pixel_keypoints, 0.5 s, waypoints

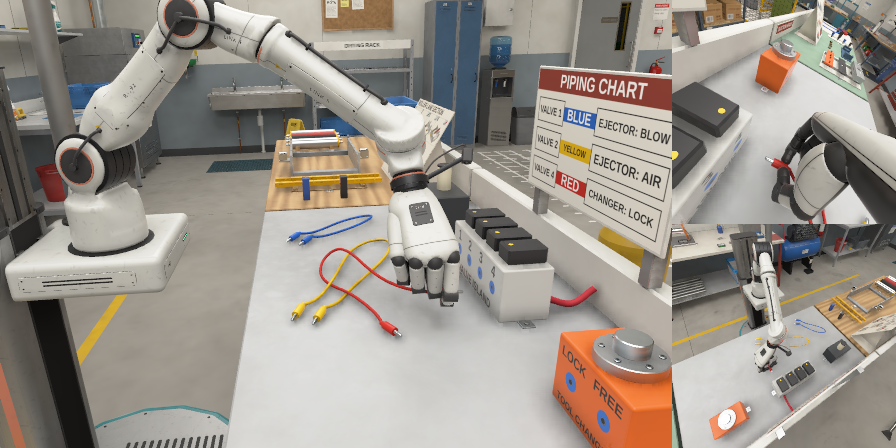R 184 127 872, 16 85 50, 7 50 -87, 0, tips 25 53 154, 26 80 156, 9 64 89, -15 60 79, -32 59 72. Base. Camera 460, -3 -94 -34

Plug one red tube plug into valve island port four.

R624517509625596508628606509t503524486i505476485m500500500r500500500l501500501 B500500500
